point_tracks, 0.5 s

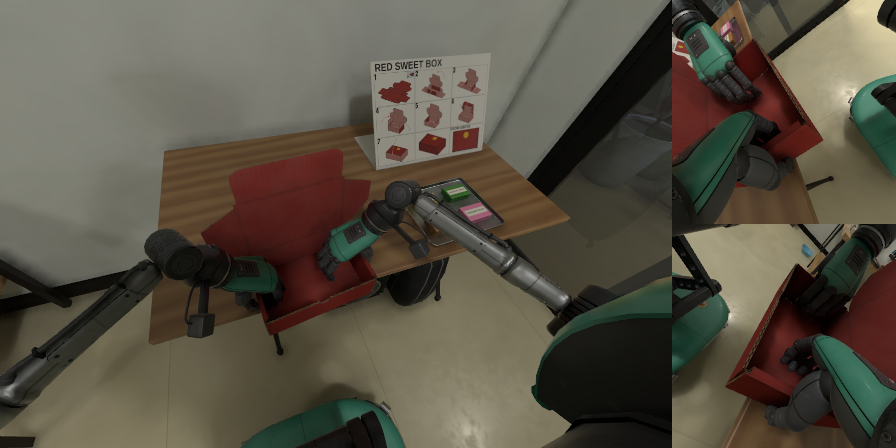R 24 102 600, -2 61 79, -94 26 -22, 59, tips 14 9 123, 21 85 125, 4 81 125, -13 82 121, -27 84 109. L -152 163 530, -17 68 71, -90 19 -40, 5, tips 16 -43 121, 21 -62 124, 4 -63 123, -13 -65 121, -27 -68 109. Base. Head -20 41. Camera 1246, 6 -63 -77
0: (349.3, 238.3, 0.505)
1: (361.9, 263.3, 0.609)
2: (329.2, 273.7, 0.591)
3: (0.014, 0.009, 0.123)
4: (0.021, 0.085, 0.125)
5: (0.004, 0.081, 0.125)
6: (-0.013, 0.082, 0.121)
7: (-0.027, 0.084, 0.109)
10: (256.4, 271.4, 0.444)
11: (252.6, 306.6, 0.525)
12: (265.1, 302.7, 0.535)
13: (0.016, -0.043, 0.121)
14: (0.021, -0.062, 0.124)
15: (0.004, -0.063, 0.123)
16: (-0.013, -0.065, 0.121)
17: (-0.027, -0.068, 0.109)
base: (0.000, 0.000, 0.000)
head: (-0.341, 0.722)

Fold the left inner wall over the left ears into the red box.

0: (347.3, 241.7, 0.509)
1: (358.4, 266.5, 0.611)
2: (332.0, 275.3, 0.598)
3: (0.015, 0.019, 0.124)
4: (0.020, 0.082, 0.126)
5: (0.004, 0.080, 0.125)
6: (-0.013, 0.078, 0.121)
7: (-0.027, 0.080, 0.109)
10: (229.0, 279.3, 0.430)
11: (252.6, 306.5, 0.525)
12: (262.1, 302.0, 0.527)
13: (0.020, -0.071, 0.106)
14: (0.020, -0.047, 0.118)
15: (0.004, -0.055, 0.121)
16: (-0.012, -0.060, 0.120)
17: (-0.028, -0.066, 0.109)
